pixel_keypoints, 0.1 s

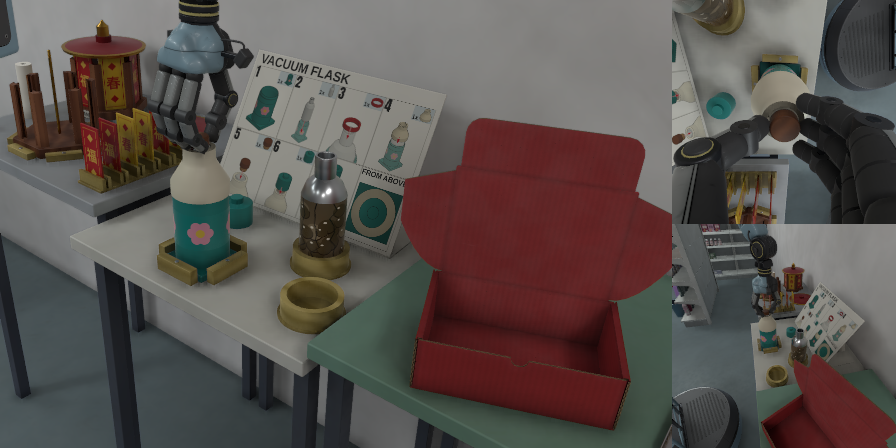R -221 -148 1141, -9 90 43, -60 30 -74, 32, tips 0 -28 176, 30 21 177, 0 27 179, -30 22 178. Camera 622, 6 -88 -47

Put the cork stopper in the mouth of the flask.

R362238493374346493352354496t500499500i500500501m500498500r500499501
